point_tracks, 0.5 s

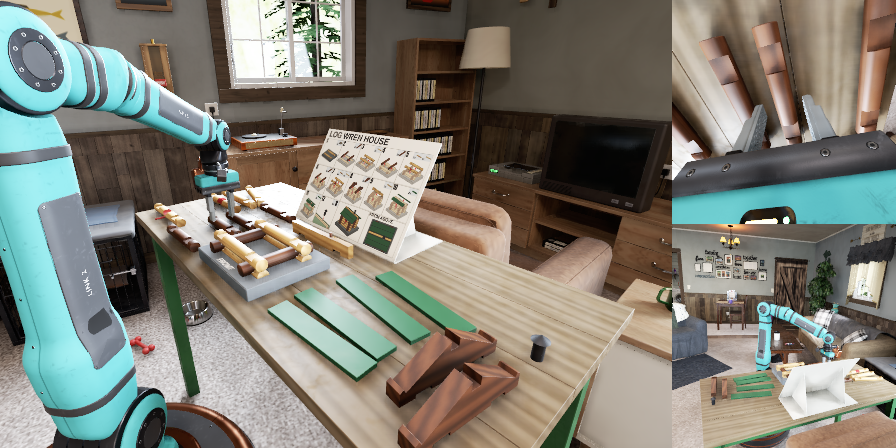R -331 -28 1052, 2 93 37, -76 25 -60, 47. Camera 405, -2 -93 -37
0: (215.6, 172.7, 1.008)
1: (232.0, 210.6, 1.072)
2: (210.1, 216.0, 1.032)

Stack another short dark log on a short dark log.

0: (217.2, 182.7, 1.020)
1: (233.4, 219.6, 1.084)
2: (211.7, 225.2, 1.044)
